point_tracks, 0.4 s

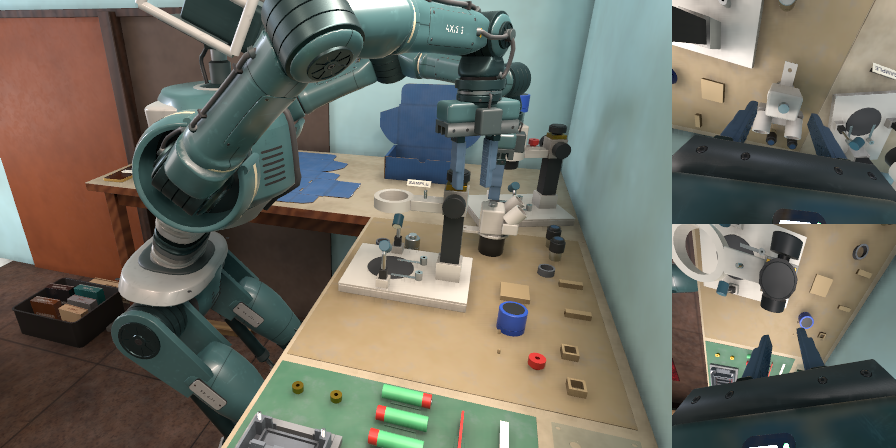R 212 -69 724, 3 93 36, 98 -9 16, 36. L 320 -76 944, 1 91 41, 26 -40 88, 71. Base. Camera 472, -1 -91 -41
0: (477.5, 99.8, 0.681)
1: (454.0, 180.3, 0.720)
2: (487.6, 177.6, 0.729)
10: (500.7, 127.0, 0.895)
11: (491.7, 178.7, 0.984)
12: (493.4, 193.5, 0.904)
base: (0.000, 0.000, 0.000)

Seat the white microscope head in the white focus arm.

0: (482.7, 119.2, 0.639)
1: (473.0, 207.7, 0.661)
2: (490.2, 196.7, 0.699)
10: (500.4, 129.6, 0.897)
11: (491.4, 181.1, 0.986)
12: (493.1, 196.0, 0.906)
